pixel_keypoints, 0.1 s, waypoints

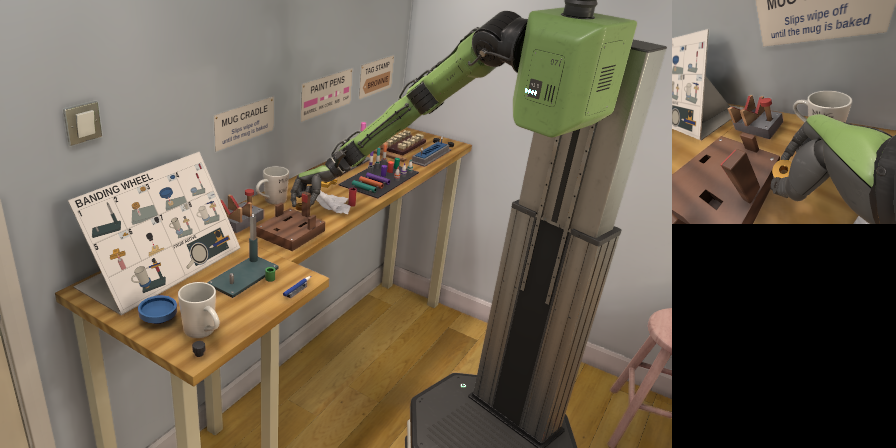R -106 -60 1896, -30 94 -13, -90 -24 37, 15, tips 15 26 124, 15 68 125, 7 45 63, -10 43 55. Base. Camera 892, 5 -88 -47

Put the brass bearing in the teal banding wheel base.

R474402496467458495461457492t501515496i502485496m500500500r500500500 B500500500
